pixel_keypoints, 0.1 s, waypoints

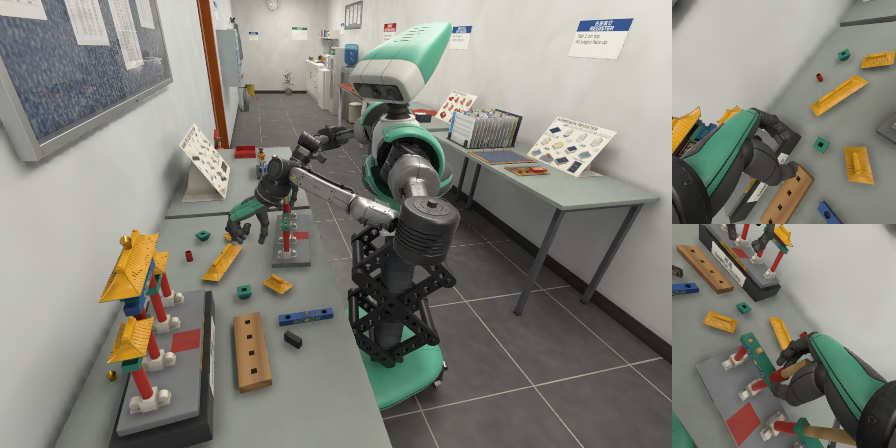R -170 -67 1093, -3 89 46, -81 25 -53, 26, tips 15 26 125, 23 68 125, 7 67 125, -10 40 61, -22 39 56. L -217 37 822, -3 87 49, 99 9 -10, 37, tips 15 -21 124, 24 -72 125, 7 -73 126, -10 -41 66, -21 -39 59. Base. Camera 672, 3 -87 -50

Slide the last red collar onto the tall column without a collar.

R448419499456466502442471497t500500500i500500500m500501500r500500504l500500502 L410456500t500500500i500500500m500500500r500501498l500500500 B500500500
